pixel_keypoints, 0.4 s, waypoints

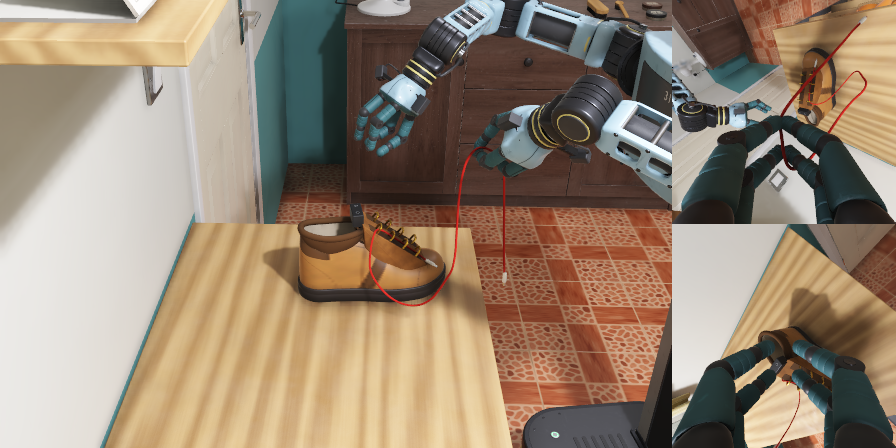R 66 -152 1462, -57 80 18, 58 24 78, 18, tips 18 -17 131, 19 17 131, -19 17 131, -19 -17 131. L 233 -107 1187, -36 16 92, -30 91 -28, 0, tips 18 3 132, 19 -8 132, -19 -5 132, -19 5 132. Base. Camera 875, 0 -86 -51

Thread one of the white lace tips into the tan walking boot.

R578305503537381497542386497t500500500i500500500m500500500r500500500 L658309497609354494611336495t500482490i500527485m500524485r500476486 B500500500
